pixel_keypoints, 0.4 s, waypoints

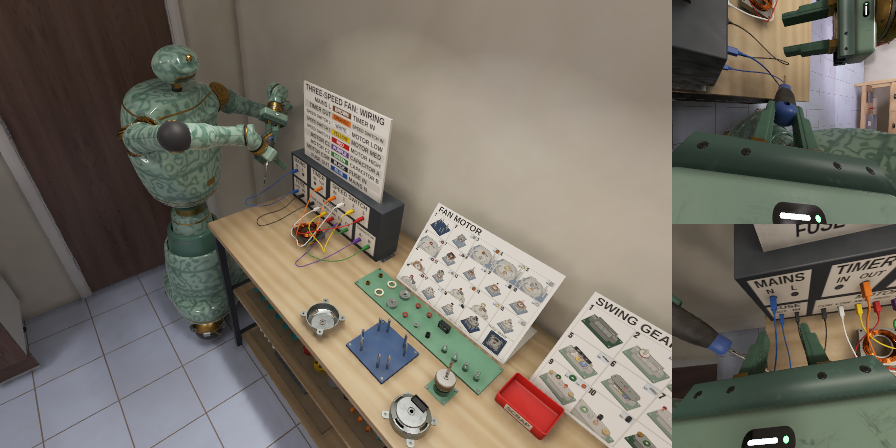R -226 -240 1484, 44 35 83, 69 46 -56, 43. L -276 -355 1562, -12 99 -12, -77 -17 -62, 24. Base. Camera 932, 4 -80 -60

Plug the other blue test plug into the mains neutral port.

R407376446417396455431406455 L440349470425385473432389459 B500500500
